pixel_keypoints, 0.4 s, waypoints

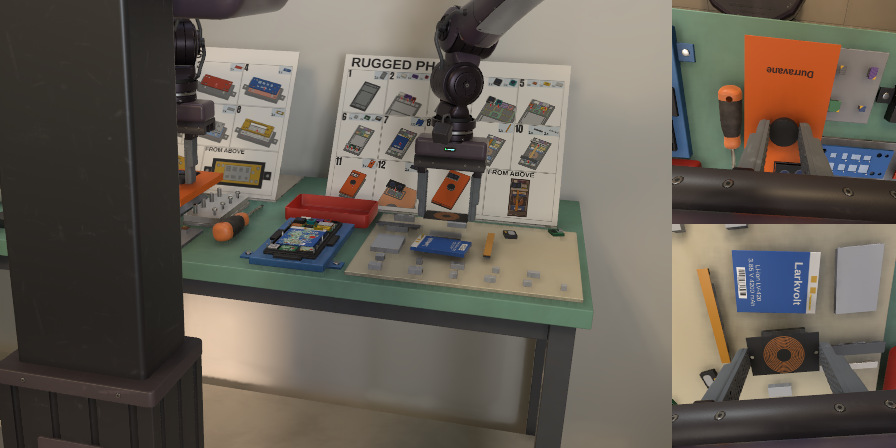R 180 -22 1282, -3 95 31, -97 -10 23, 70. L -252 -79 1270, -2 95 32, -97 -10 22, 28. Base. Camera 1283, 2 -95 -31

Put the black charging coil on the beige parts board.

R613377502634489503585482501 L340315500338424497349426502 B500500500
